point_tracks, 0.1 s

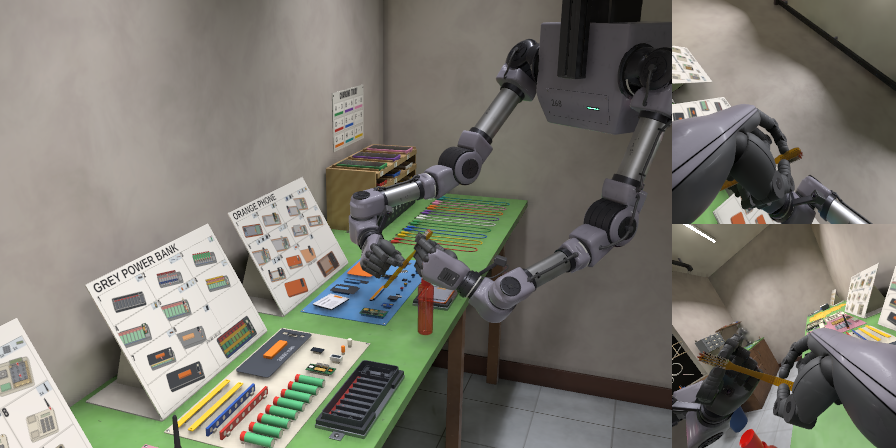R 155 102 1619, 71 51 -48, -58 4 -81, 1, tips 15 34 109, 22 55 110, 5 45 62, -12 43 56, -28 40 51. L 197 32 1609, -43 -56 71, 76 20 62, 0, tips 15 -34 108, 22 -55 109, 5 -44 63, -12 -42 56, -27 -39 52. Base. Camera 758, -2 -95 -30
0: (363.9, 239.9, 1.677)
1: (404.2, 266.5, 1.628)
2: (399.6, 267.3, 1.610)
3: (0.015, 0.034, 0.109)
4: (0.022, 0.055, 0.110)
5: (0.005, 0.045, 0.062)
6: (-0.012, 0.043, 0.056)
7: (-0.028, 0.040, 0.051)
10: (449.1, 268.7, 1.524)
11: (423.6, 237.9, 1.615)
12: (417.5, 236.3, 1.603)
13: (0.015, -0.034, 0.108)
14: (0.022, -0.055, 0.109)
15: (0.005, -0.044, 0.063)
16: (-0.012, -0.042, 0.056)
17: (-0.027, -0.039, 0.052)
base: (0.000, 0.000, 0.000)

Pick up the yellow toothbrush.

0: (363.9, 239.9, 1.677)
1: (404.9, 266.4, 1.630)
2: (398.9, 267.5, 1.608)
3: (0.015, 0.029, 0.109)
4: (0.022, 0.061, 0.110)
5: (0.005, 0.045, 0.064)
6: (-0.012, 0.042, 0.058)
7: (-0.028, 0.040, 0.052)
10: (449.0, 268.7, 1.524)
11: (423.5, 237.9, 1.615)
12: (417.5, 236.3, 1.603)
13: (0.017, -0.047, 0.102)
14: (0.021, -0.043, 0.102)
16: (-0.012, -0.043, 0.056)
17: (-0.027, -0.040, 0.051)
